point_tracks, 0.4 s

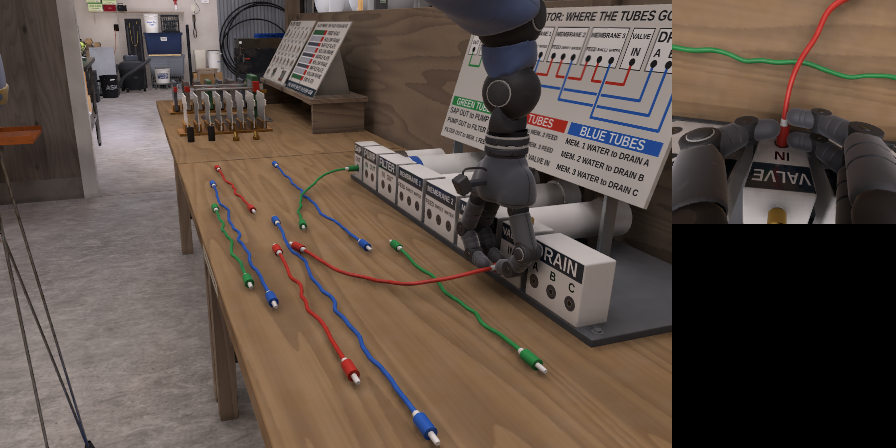R 241 69 895, 1 95 32, -38 -29 88, 7, tips 0 -16 158, 15 12 161, -15 15 160. Base. Camera 391, 0 -95 -32
0: (501.6, 191.7, 0.856)
1: (500.6, 271.9, 0.883)
2: (489.7, 265.5, 0.906)
3: (0.000, -0.016, 0.158)
4: (0.015, 0.012, 0.161)
5: (-0.015, 0.015, 0.160)
base: (0.000, 0.000, 0.000)

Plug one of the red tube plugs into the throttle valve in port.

0: (497.5, 182.3, 0.848)
1: (499.8, 265.5, 0.868)
2: (482.5, 255.3, 0.906)
3: (0.000, -0.024, 0.159)
4: (0.015, 0.022, 0.160)
5: (-0.015, 0.023, 0.160)
